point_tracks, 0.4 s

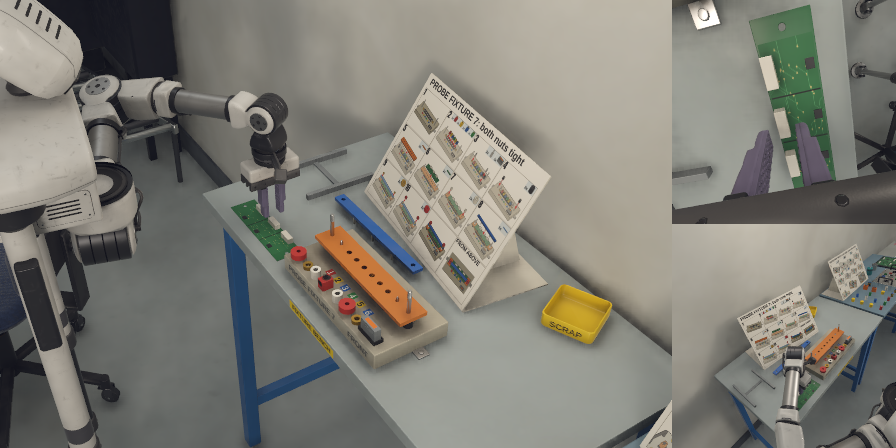R -132 -33 1769, 0 80 61, -85 32 -41, 24. Base. Camera 1097, 0 -79 -61
0: (268.6, 158.3, 1.696)
1: (280.8, 203.7, 1.778)
2: (262.0, 210.3, 1.760)
base: (0.000, 0.000, 0.000)

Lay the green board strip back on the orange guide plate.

0: (268.8, 161.0, 1.699)
1: (280.9, 206.1, 1.781)
2: (262.1, 212.7, 1.763)
